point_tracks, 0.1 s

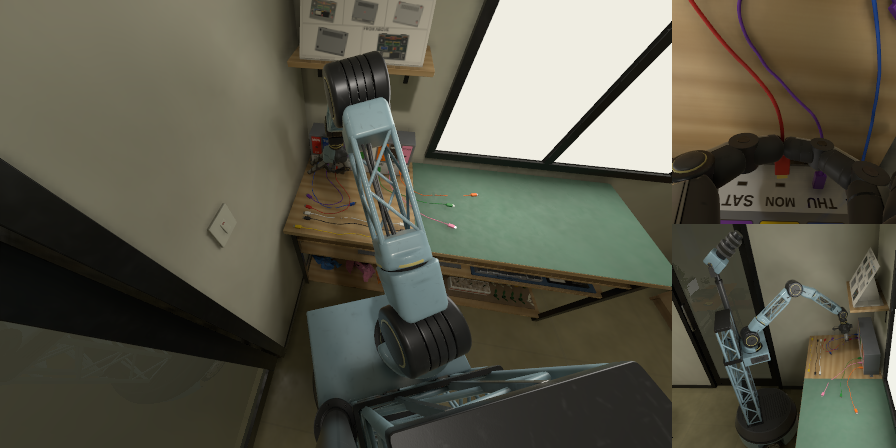R -3 -264 1140, 0 46 89, -99 -12 6, 0, tips 0 -12 158, 30 126 155, 0 8 161, -30 125 157. Base. Camera 1627, 0 -58 -82
0: (334.5, 153.9, 1.033)
1: (336.4, 171.3, 1.139)
2: (332.5, 170.9, 1.140)
3: (0.000, -0.012, 0.158)
4: (0.030, 0.126, 0.155)
5: (0.000, 0.008, 0.161)
6: (-0.030, 0.125, 0.157)
base: (0.000, 0.000, 0.000)

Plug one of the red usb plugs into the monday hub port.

0: (334.8, 154.4, 1.070)
1: (336.5, 171.1, 1.177)
2: (332.8, 170.6, 1.178)
3: (0.000, -0.003, 0.152)
4: (0.030, 0.126, 0.156)
5: (0.000, -0.007, 0.151)
6: (-0.030, 0.126, 0.156)
